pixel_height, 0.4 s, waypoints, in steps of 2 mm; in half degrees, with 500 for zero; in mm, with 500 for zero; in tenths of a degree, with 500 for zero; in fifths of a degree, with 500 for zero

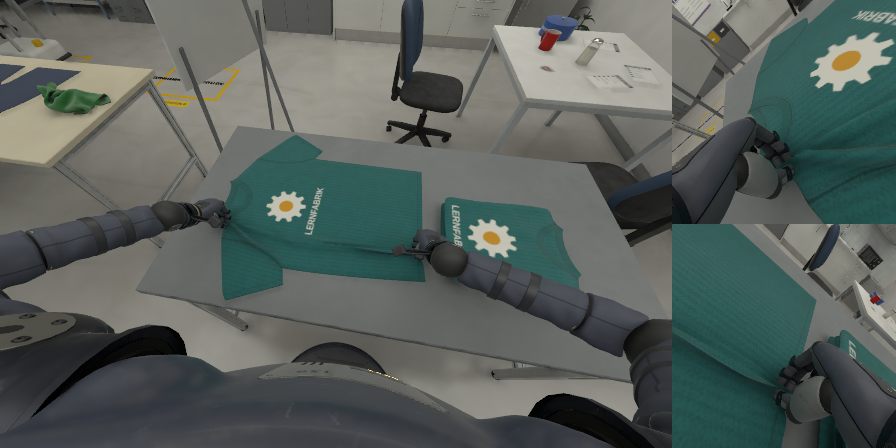R 241 665 322, 0 100 1, 17 -1 99, 2, tips 16 41 122, 20 59 125, 4 58 124, -12 54 122, -27 56 109. L -363 666 428, 0 100 1, -18 1 -98, 1, tips 17 -42 122, 21 -58 124, 4 -59 125, -13 -55 122, -28 -56 109. Base. Head 8 57. Camera 1480, 0 84 54, 100 0 0

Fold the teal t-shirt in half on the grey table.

R415253408499500500498t504526487i500483494m500493497r500500500l500500500 L223223407499499500499t503476488i499515494m500509497r500499500l500500500 B500500500 E496500
